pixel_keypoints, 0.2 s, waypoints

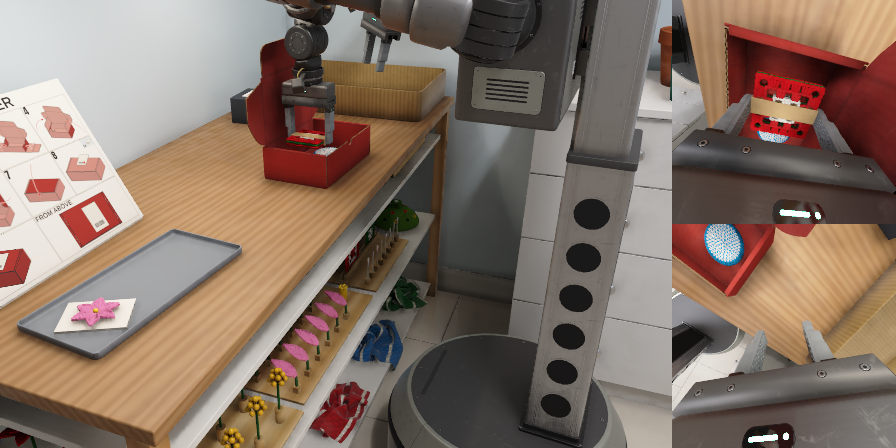R 94 -405 1555, -17 84 51, -49 -53 70, 50. L -58 -199 1397, 2 90 43, -91 -17 39, 83. Base. Camera 1283, -1 -90 -44

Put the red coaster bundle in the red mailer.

R546186500 L471312512456387510491393513 B500500500
